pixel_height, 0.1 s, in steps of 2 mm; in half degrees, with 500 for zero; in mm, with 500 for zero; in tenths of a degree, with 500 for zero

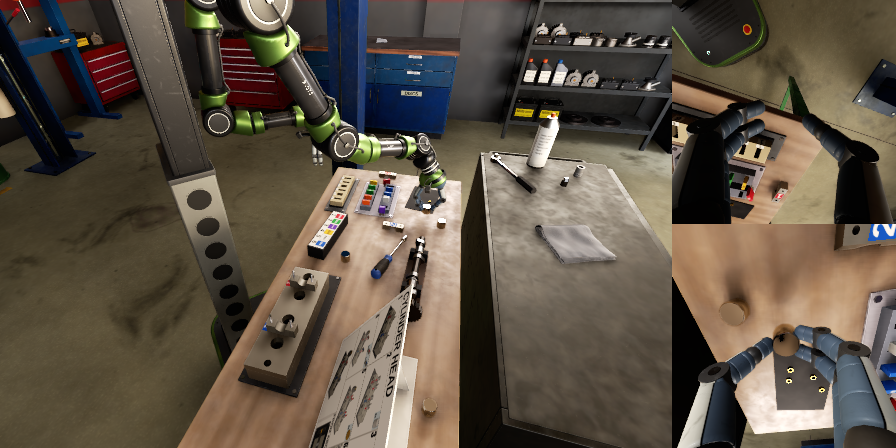R 318 740 1036, -1 100 0, -94 -1 33, 21, tips 0 -19 145, 12 20 147, -12 18 146. L -92 696 1337, 0 100 0, 2 0 100, 41, tips 0 30 146, 12 -29 147, -12 -29 147. Base. Camera 1599, -2 62 79, 100 2 0

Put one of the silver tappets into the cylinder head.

R427205431500503500485t500514495i500487496m500489496 L318158451500500500501t500500500i500500500m500500500 B500500500
